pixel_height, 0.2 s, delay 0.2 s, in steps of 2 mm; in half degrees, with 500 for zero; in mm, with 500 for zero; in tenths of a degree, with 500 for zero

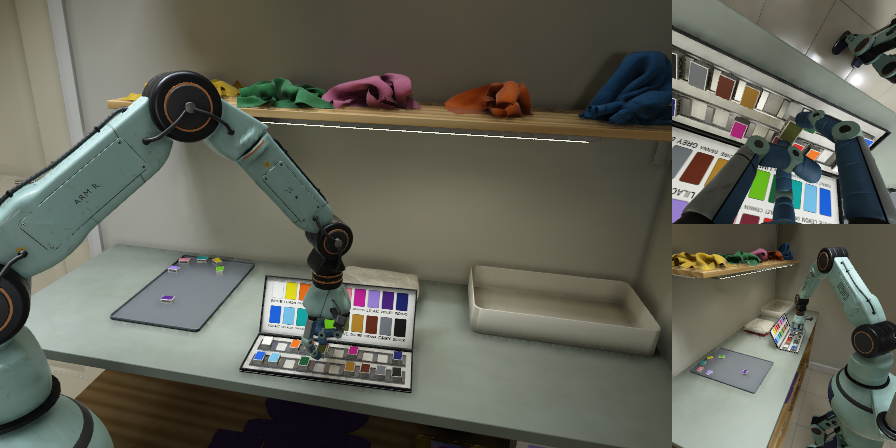R -8 602 858, -1 100 0, -97 -1 24, 34, tips 0 28 102, 21 11 147, -20 11 147. Base. Camera 1476, 1 36 93, 100 -2 0

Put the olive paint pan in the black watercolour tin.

R338354431500494499485t500500500i490499497m510499497 B500500500
